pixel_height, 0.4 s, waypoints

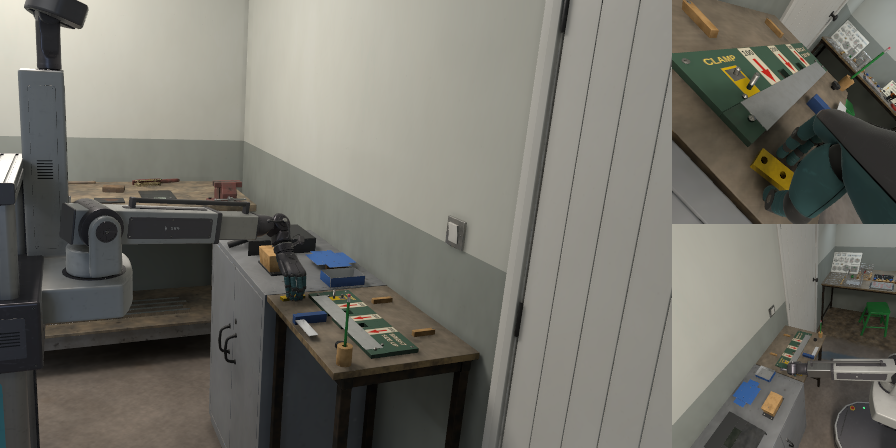R -80 724 1923, 0 100 0, 56 0 -83, 36, tips 15 22 122, 21 73 123, 4 73 123, -13 73 119, -28 75 107. Base. Camera 739, 2 24 97, 100 -7 0

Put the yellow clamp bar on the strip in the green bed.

R294293015499501500489t500507500i500492500m500493500r500493500l500490500 B500500500
